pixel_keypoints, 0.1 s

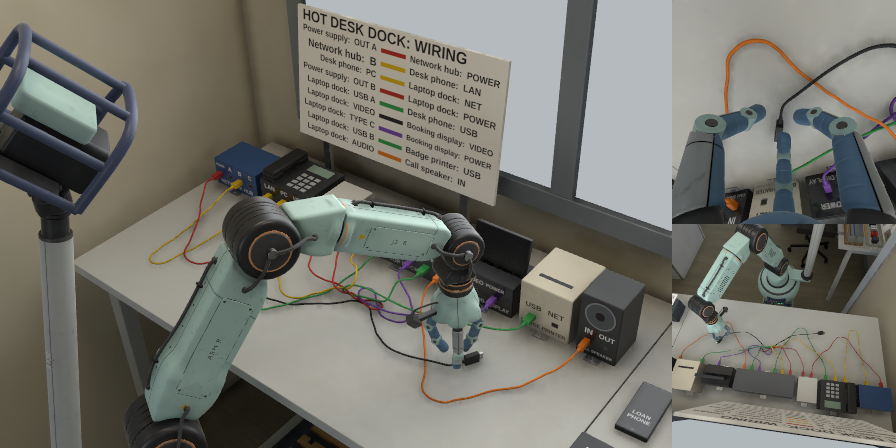R 221 232 1604, 7 81 58, 2 -59 81, 34, tips 0 -32 147, 18 11 147, -18 10 147. Base. Camera 1179, -7 -81 -58

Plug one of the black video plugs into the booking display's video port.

R614612505615698505613672502t500500500i500500500m500500500
